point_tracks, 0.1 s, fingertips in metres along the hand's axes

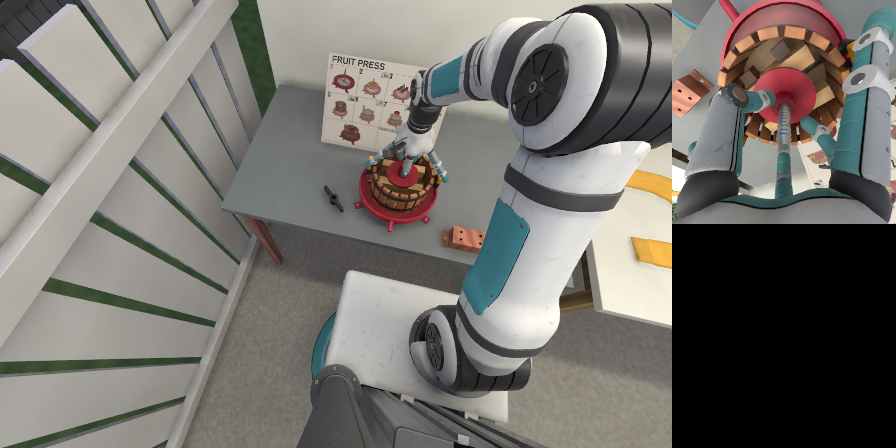R 205 -176 808, 2 43 90, 26 -87 41, 45, tips 0 -31 147, 107 -34 135, 18 25 147, -18 25 147, -113 -37 129. Base. Camera 843, 0 -42 -91
0: (415.1, 133.1, 0.700)
1: (403.3, 171.8, 0.795)
2: (406.9, 154.2, 0.822)
3 thumb: (0.000, -0.031, 0.147)
4 index: (0.107, -0.034, 0.135)
5 middle: (0.018, 0.025, 0.147)
6 ring: (-0.018, 0.025, 0.147)
7 little: (-0.113, -0.037, 0.129)
base: (0.000, 0.000, 0.000)

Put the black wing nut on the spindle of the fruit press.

0: (417.3, 126.2, 0.679)
1: (404.7, 167.8, 0.772)
2: (408.7, 148.0, 0.802)
3 thumb: (0.000, -0.034, 0.147)
4 index: (0.111, -0.036, 0.131)
5 middle: (0.020, 0.028, 0.147)
6 ring: (-0.020, 0.028, 0.147)
